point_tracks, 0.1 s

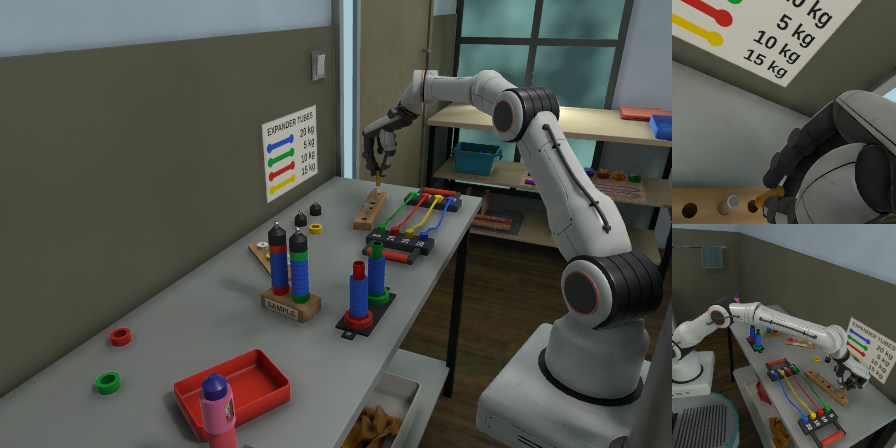R 129 -164 1504, 1 91 42, -70 -29 65, 4, tips 21 51 177, 34 78 178, 9 76 177, -14 60 81, -31 59 73. Base. Camera 567, -1 -91 -41
0: (379.0, 129.7, 1.454)
1: (380.8, 169.8, 1.496)
2: (374.8, 168.0, 1.512)
3: (0.021, 0.051, 0.177)
4: (0.034, 0.078, 0.178)
5: (0.009, 0.076, 0.177)
6: (-0.014, 0.060, 0.081)
7: (-0.031, 0.059, 0.073)
base: (0.000, 0.000, 0.000)

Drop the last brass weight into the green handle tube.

0: (379.5, 116.8, 1.414)
1: (380.9, 158.2, 1.458)
2: (375.6, 156.9, 1.470)
3: (0.022, 0.059, 0.174)
4: (0.033, 0.074, 0.177)
5: (0.009, 0.073, 0.176)
6: (-0.014, 0.061, 0.080)
7: (-0.031, 0.060, 0.073)
